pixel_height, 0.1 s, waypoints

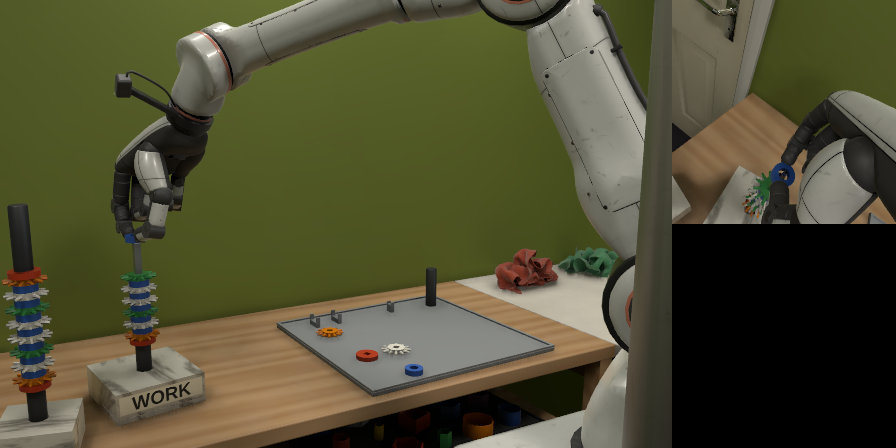R -295 206 955, -13 98 -17, -64 5 77, 12, tips 25 41 155, 25 86 157, 9 62 95, -14 59 85, -30 58 77. Base. Camera 448, 0 19 98, 100 1 0

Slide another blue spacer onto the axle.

R135251229498500499488t500503499i500496499m500500501r500499500l500500500 B500500500
